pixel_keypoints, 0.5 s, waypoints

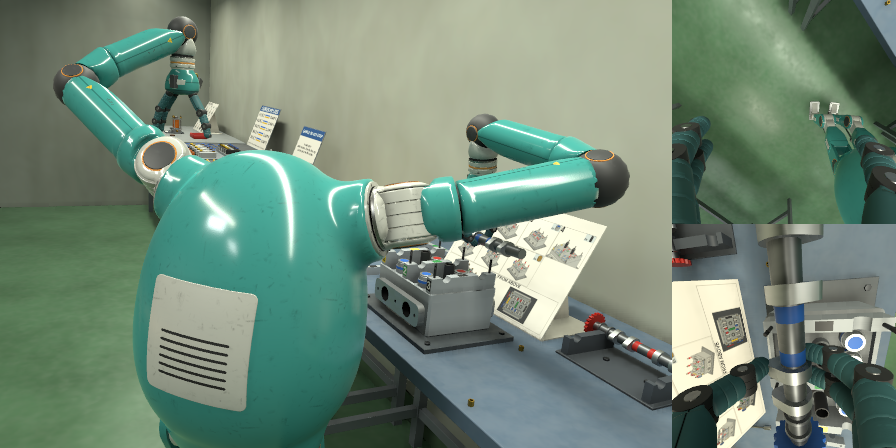R 320 26 1265, 5 94 35, -92 18 -35, 28, tips 0 -21 144, 12 23 147, -12 25 146. L -389 -240 1439, -7 97 24, 93 15 -33, 126, tips 0 75 145, 12 -74 147, -12 -74 147. Base. Camera 1400, 7 -97 -24

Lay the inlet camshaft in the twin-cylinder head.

R588433554594505548581508552t500525489i500474489m500480494 L347285500371362500323353500 B500500500
